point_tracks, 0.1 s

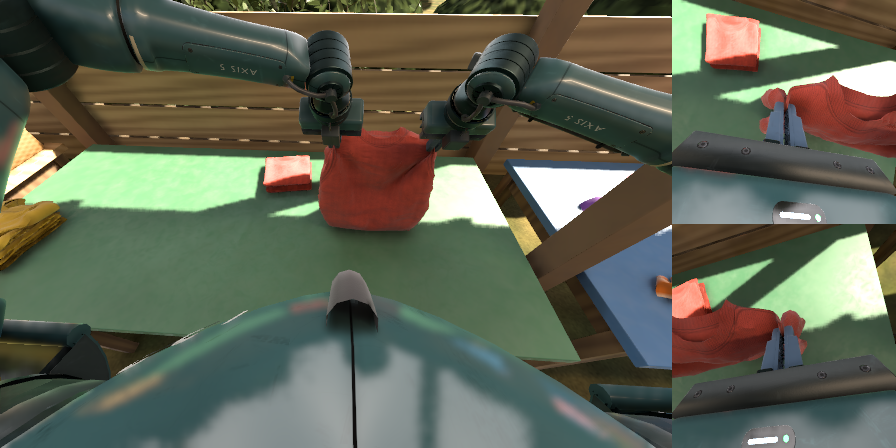R 214 -173 491, 4 9 100, 100 5 -4, 4. L -4 -185 504, 3 10 99, 100 5 -4, 4. Base. Head 3 52. Camera 574, 0 -62 -78
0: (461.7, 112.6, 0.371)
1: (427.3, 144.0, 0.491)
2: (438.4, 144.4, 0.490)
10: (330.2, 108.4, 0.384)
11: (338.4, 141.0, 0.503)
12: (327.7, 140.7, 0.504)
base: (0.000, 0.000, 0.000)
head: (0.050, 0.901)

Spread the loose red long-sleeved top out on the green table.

0: (461.9, 125.1, 0.370)
1: (427.6, 154.3, 0.490)
2: (438.3, 154.7, 0.489)
10: (329.9, 120.0, 0.383)
11: (337.3, 150.9, 0.502)
12: (327.8, 150.6, 0.502)
